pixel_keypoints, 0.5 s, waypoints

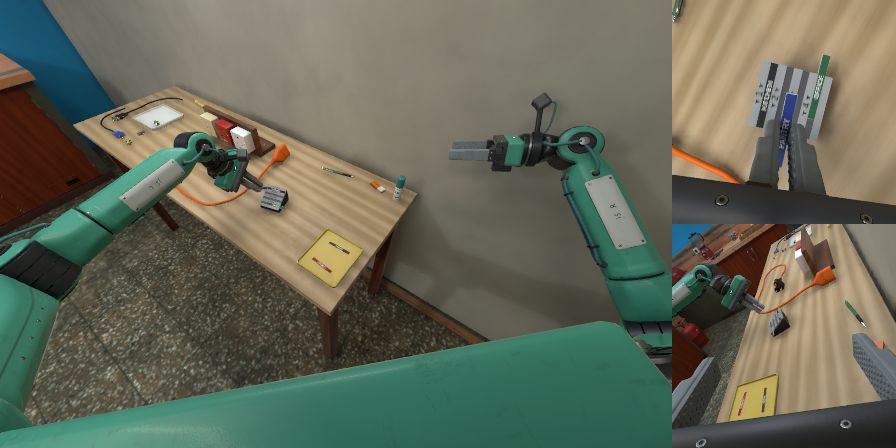R 280 -173 582, -89 -13 43, 44 -41 80, 110. L -243 -116 774, 46 33 83, -25 94 -23, 8. Camera 620, 0 -63 -78

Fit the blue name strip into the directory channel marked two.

R680388500617396500620381500 L381412525414446520415437516
